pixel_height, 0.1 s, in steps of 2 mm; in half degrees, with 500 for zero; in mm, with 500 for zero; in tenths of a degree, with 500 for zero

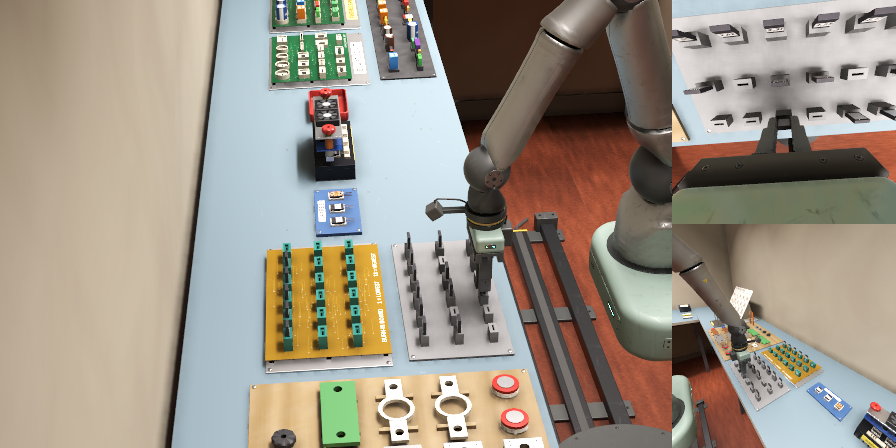R 213 1132 1599, 0 100 0, -5 0 100, 19. Base. Camera 1984, -2 53 85, 100 4 0

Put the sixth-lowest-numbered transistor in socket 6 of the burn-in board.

R483270435500500500481 B500500500
